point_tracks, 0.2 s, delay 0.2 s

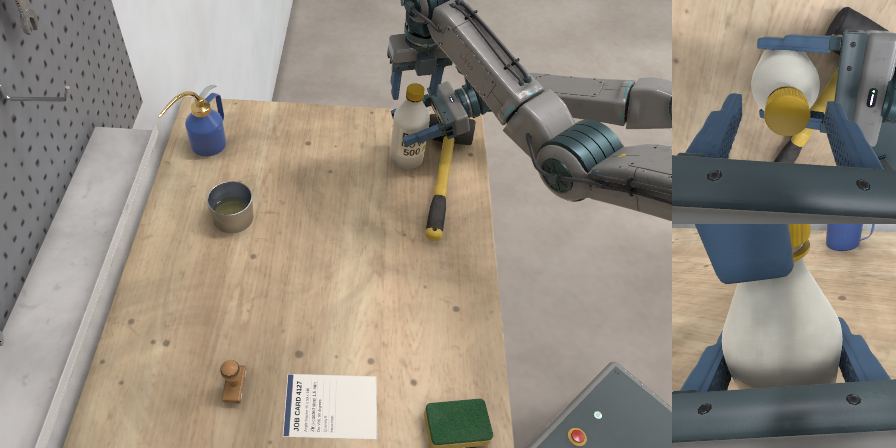R 136 -198 1270, -94 35 7, -24 -77 59, 70. L 150 -257 1199, -2 55 83, 98 -14 11, 64. Camera 1878, 1 -61 -79
0: (458.3, 104.3, 1.262)
1: (408.9, 140.9, 1.244)
2: (395.5, 110.9, 1.297)
10: (421.7, 38.8, 1.098)
11: (434.8, 86.2, 1.203)
12: (392.1, 91.2, 1.194)

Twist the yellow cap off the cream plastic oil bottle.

0: (458.1, 104.3, 1.262)
1: (408.1, 139.2, 1.248)
2: (396.2, 112.7, 1.295)
10: (420.9, 35.0, 1.103)
11: (433.8, 95.8, 1.185)
12: (394.2, 80.9, 1.211)
